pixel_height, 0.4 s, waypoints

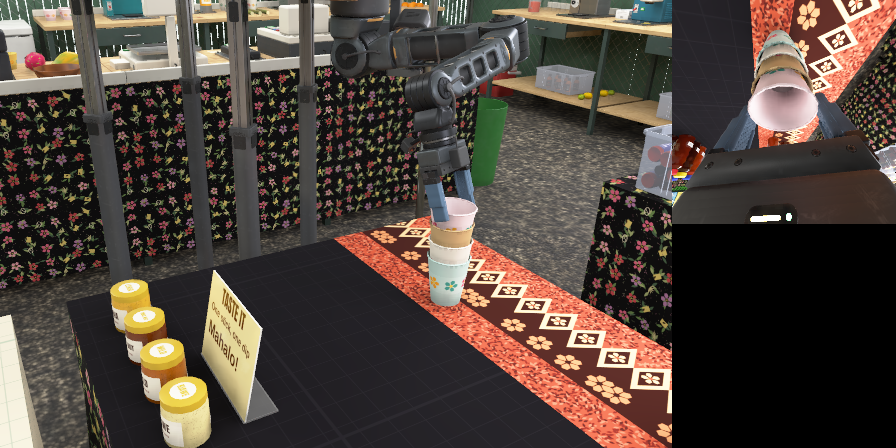R 229 457 1097, 25 94 -23, 67 0 74, 82. Camera 658, 0 41 91, 100 -1 0

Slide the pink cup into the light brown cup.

R454207201500501500512
